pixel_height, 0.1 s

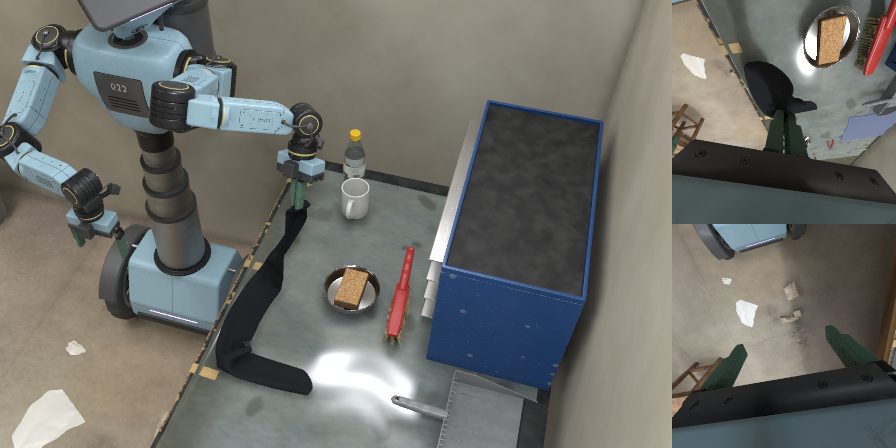R -583 1402 1219, 0 100 0, 96 0 -30, 110. L -91 1276 1250, -11 92 -38, 77 -17 -62, 4. Camera 1569, 0 73 68, 100 0 0

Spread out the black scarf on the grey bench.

L289191342489516501499
